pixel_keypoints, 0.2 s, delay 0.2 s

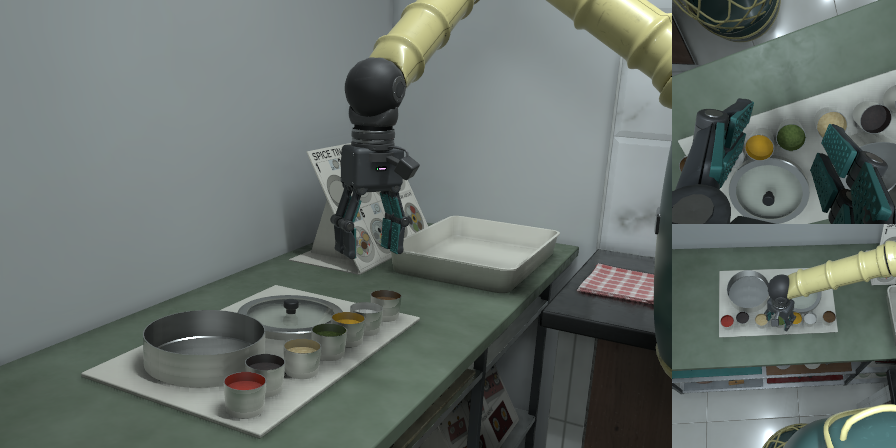R 50 28 1117, -2 97 23, -91 8 -42, 67. Base. Camera 498, 4 -97 -23

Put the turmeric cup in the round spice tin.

R521445563545555551491555574 B500500500
